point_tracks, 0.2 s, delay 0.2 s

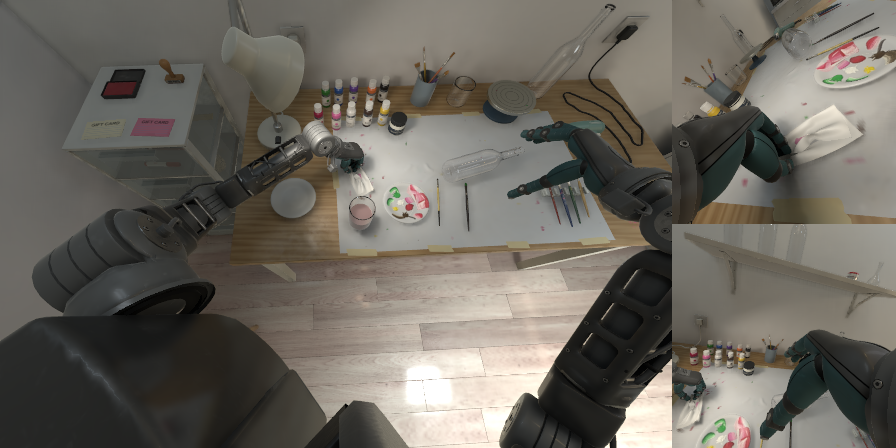R 350 -113 421, -32 -6 95, 28 -96 4, 96, tips 15 -12 123, 21 106 124, 4 106 125, -13 107 122. L 56 -198 813, 2 35 93, -90 42 -14, 7, tips 16 -37 123, 20 -58 125, 4 -60 124, -13 -57 122. Base. Camera 700, 0 -36 -93
0: (618.7, 145.9, 0.307)
1: (513.9, 192.5, 0.419)
2: (529.2, 133.8, 0.423)
3: (0.015, -0.012, 0.123)
4: (0.021, 0.106, 0.124)
5: (0.004, 0.106, 0.125)
6: (-0.013, 0.107, 0.122)
10: (352.1, 146.2, 0.701)
11: (347.0, 170.0, 0.811)
12: (353.6, 167.1, 0.815)
13: (0.016, -0.037, 0.123)
14: (0.020, -0.058, 0.125)
15: (0.004, -0.060, 0.124)
16: (-0.013, -0.057, 0.122)
base: (0.000, 0.000, 0.000)

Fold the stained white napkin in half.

0: (618.8, 145.9, 0.307)
1: (514.0, 192.5, 0.418)
2: (529.3, 133.8, 0.423)
10: (351.4, 146.9, 0.701)
11: (346.7, 170.4, 0.811)
12: (352.6, 167.9, 0.815)
13: (0.016, -0.038, 0.123)
14: (0.020, -0.057, 0.124)
15: (0.004, -0.059, 0.124)
16: (-0.013, -0.056, 0.122)
